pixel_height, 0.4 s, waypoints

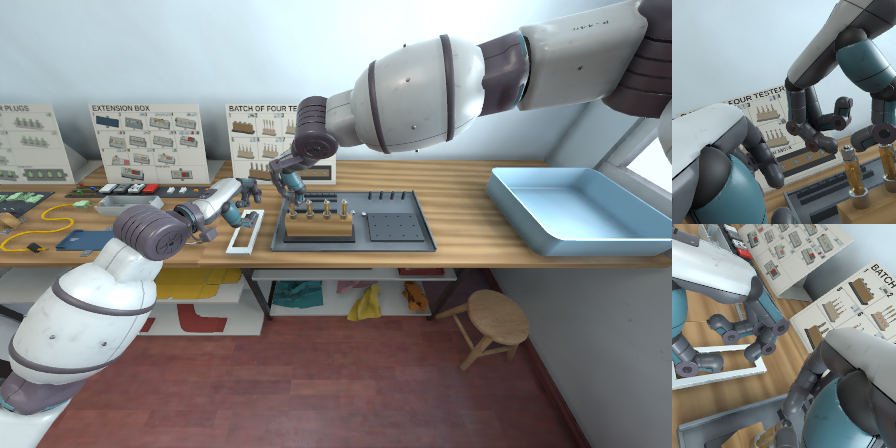R -126 391 488, 1 100 1, -68 0 73, 4, tips 24 41 133, 26 76 135, 9 54 93. L -218 411 471, 40 80 45, -7 51 -85, 10, tips 24 -36 133, 26 -80 135, 9 -54 92. Base. Head 0 45. Camera 545, 0 71 71, 100 0 0

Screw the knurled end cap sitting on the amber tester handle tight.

R289198154499448502500t500499500i500500501m500500500 L257208134t500500500m499500500 B500500500
